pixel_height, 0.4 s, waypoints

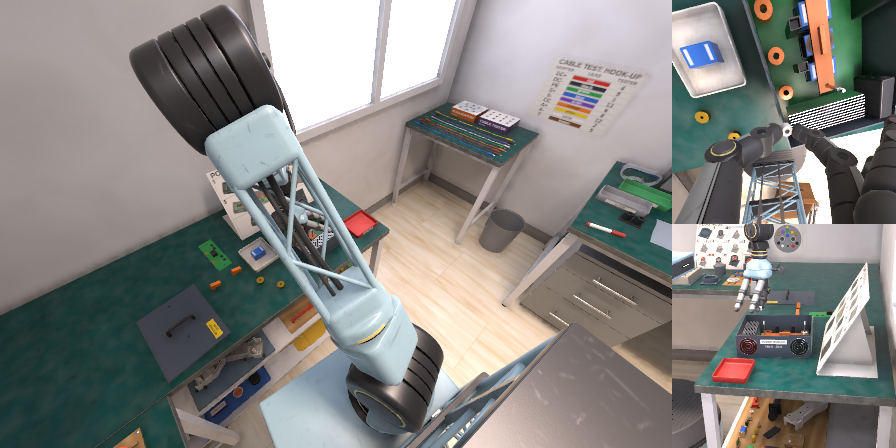R -146 734 616, 8 100 5, 88 -9 46, 11, tips 0 -14 175, 30 125 157, 0 20 180, -30 123 158. Camera 861, 0 73 69, 100 0 0

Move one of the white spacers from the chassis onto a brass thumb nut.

R281265086500538498489t500504499i500500500m500494498r500502498
